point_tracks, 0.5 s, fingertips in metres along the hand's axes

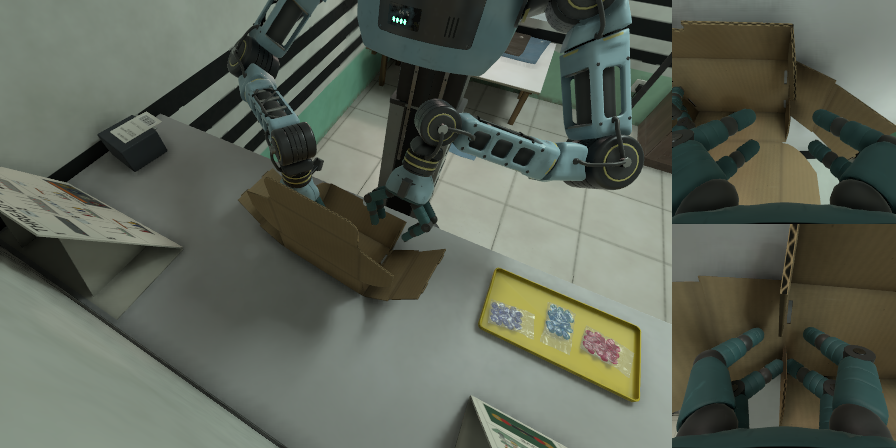R -82 -11 762, -2 61 79, 87 40 -29, 40, tips 18 -28 131, 19 28 131, -19 7 126, -19 -7 125. L 114 10 655, -25 82 52, 83 46 -32, 52, tips 19 34 117, 19 -34 117, -19 -34 117, -19 34 117. Base. Camera 653, -1 -57 -82
0: (296.7, 182.2, 0.667)
1: (289.9, 213.6, 0.771)
2: (311.2, 223.7, 0.753)
3 thumb: (0.018, -0.028, 0.131)
4 index: (0.019, 0.028, 0.131)
5 middle: (-0.019, 0.007, 0.126)
6 ring: (-0.019, -0.007, 0.125)
10: (413.3, 175.2, 0.593)
11: (407.1, 236.5, 0.644)
12: (375.5, 220.0, 0.667)
13 thumb: (0.019, 0.034, 0.117)
14 index: (0.019, -0.034, 0.117)
15 middle: (-0.019, -0.034, 0.117)
16 ring: (-0.019, 0.034, 0.117)
base: (0.000, 0.000, 0.000)

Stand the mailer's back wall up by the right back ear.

0: (296.4, 183.7, 0.670)
1: (289.7, 214.3, 0.774)
2: (311.0, 224.5, 0.757)
3 thumb: (0.018, -0.029, 0.131)
4 index: (0.019, 0.027, 0.131)
5 middle: (-0.019, -0.003, 0.121)
6 ring: (-0.019, 0.002, 0.121)
10: (418.4, 174.6, 0.595)
11: (410.7, 236.8, 0.641)
12: (379.1, 219.9, 0.665)
14 index: (0.019, -0.035, 0.117)
16 ring: (-0.019, 0.035, 0.117)
